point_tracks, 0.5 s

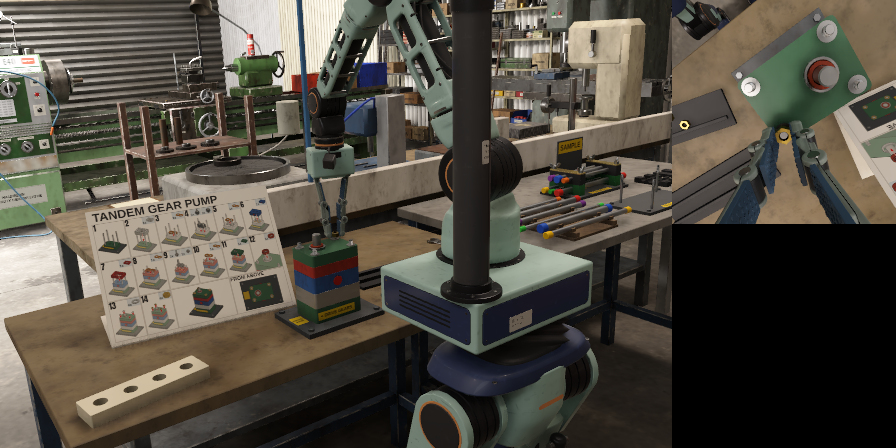R -4 7 1488, 6 96 28, -96 12 -23, 16. Base. Camera 608, -5 -96 -27
0: (330.1, 173.9, 1.454)
1: (341.0, 225.0, 1.492)
2: (325.5, 227.0, 1.484)
base: (0.000, 0.000, 0.000)

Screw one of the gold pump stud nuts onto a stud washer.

0: (330.1, 174.7, 1.452)
1: (338.8, 227.8, 1.476)
2: (327.6, 225.8, 1.496)
